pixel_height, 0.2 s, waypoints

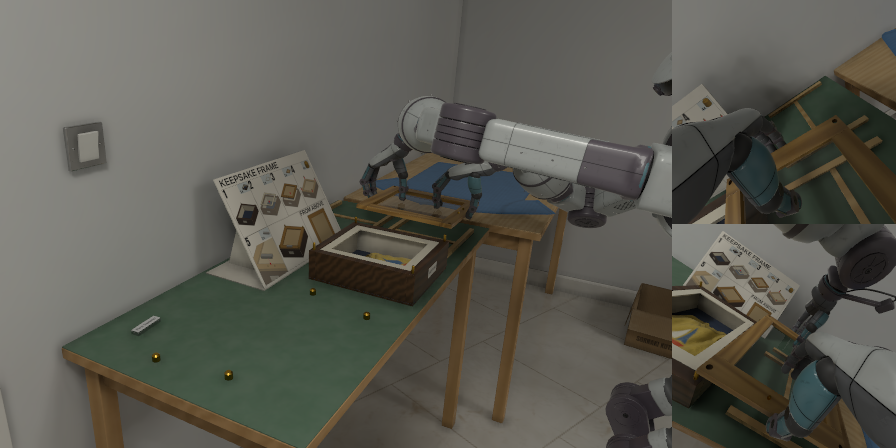R 360 498 1547, -15 99 7, -87 -17 47, 75, tips 21 10 154, 30 105 155, 5 106 154. L 174 495 1655, 11 99 -6, 87 -12 -48, 76, tips 21 -10 153, 30 -106 154, 6 -106 154. Base. Camera 637, 1 34 94, 100 -3 0

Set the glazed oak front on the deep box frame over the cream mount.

R452205141501500501485t501521498i500500500m500500500 L388193142500500499485t500500500i499510499m500511498 B499530500
